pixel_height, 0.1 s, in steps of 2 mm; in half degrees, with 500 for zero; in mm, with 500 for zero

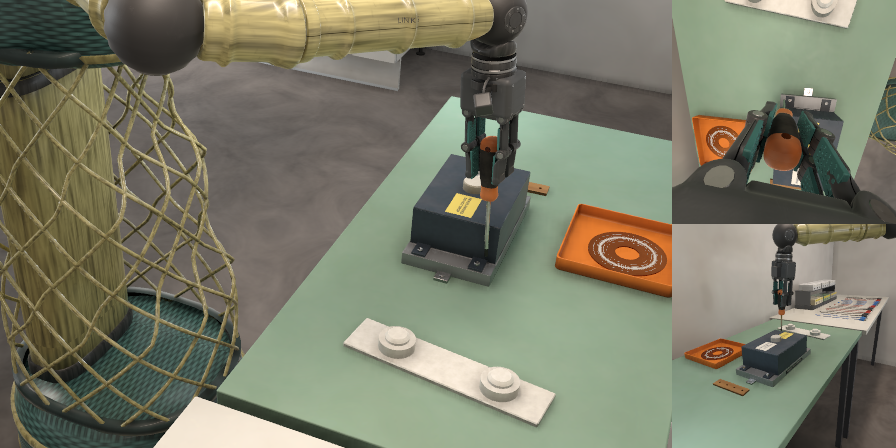R 250 670 1212, 8 99 -7, -81 10 58, 31. Camera 1701, 2 54 84, 100 -3 0

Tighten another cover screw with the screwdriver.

R489163516499450504491
